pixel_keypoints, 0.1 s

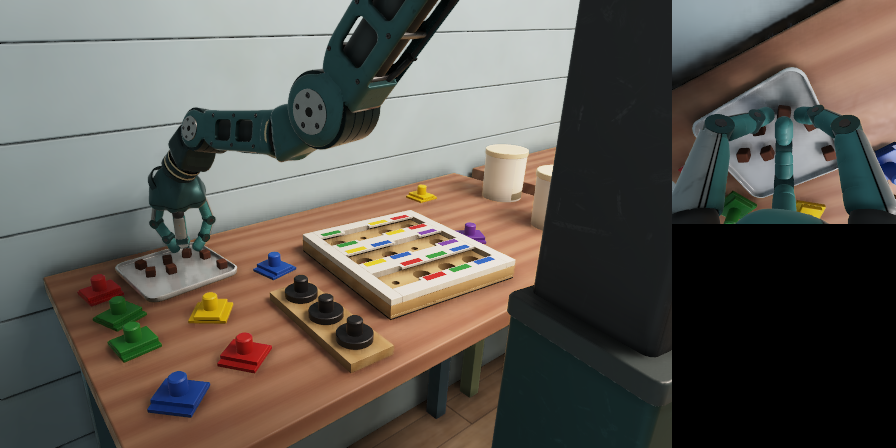R -274 43 925, -3 87 50, 95 17 -25, 19, tips 0 -22 153, 19 11 153, 9 -5 135. Base. Camera 411, 0 -93 -37

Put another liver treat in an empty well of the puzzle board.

R342450504342536503358541504t500501500i500500500m500500500 B500500500
